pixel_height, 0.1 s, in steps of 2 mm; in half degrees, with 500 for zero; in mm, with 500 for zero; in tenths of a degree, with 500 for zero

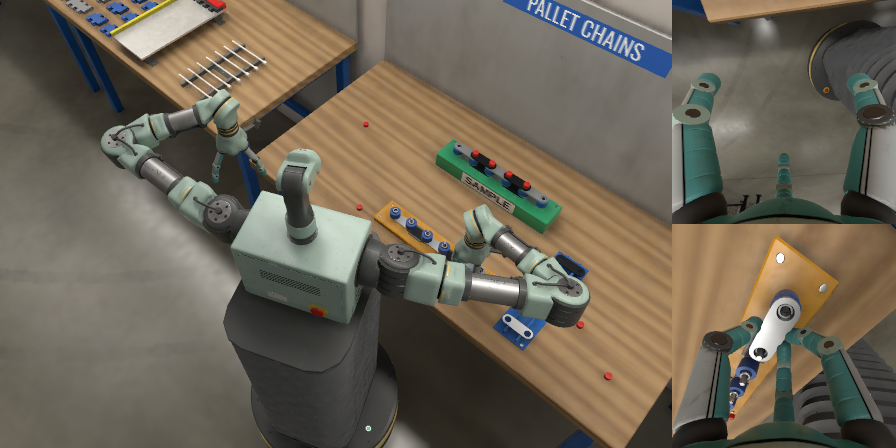R 322 1408 798, 2 100 4, -69 4 -72, 22, tips 0 -37 152, 9 5 147, -9 5 147. L -345 1284 1096, 0 100 0, 94 0 -35, 142, tips 0 82 147, 71 -41 147, -71 -41 147. Base. Camera 2294, -3 83 56, 100 4 0

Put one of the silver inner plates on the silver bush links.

R466267441500500500485t500507499i501496499m499496500 L237164505 B500500500
